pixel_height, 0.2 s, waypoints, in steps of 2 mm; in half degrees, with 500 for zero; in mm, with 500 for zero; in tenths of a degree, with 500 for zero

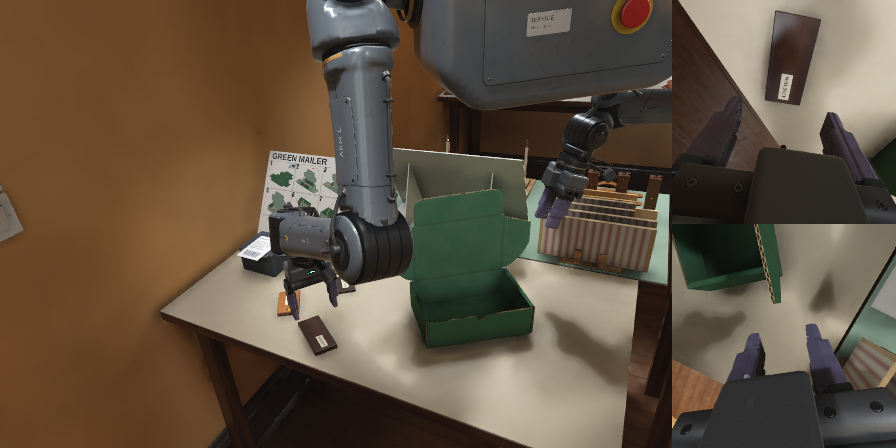R 430 589 1007, -33 94 -6, -9 3 100, 43. L -124 674 865, 0 100 0, 93 0 38, 80. Base. Camera 1565, -5 48 88, 99 11 0

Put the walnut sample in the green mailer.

R546217488500500500500 L314308441500500500500 B500500500
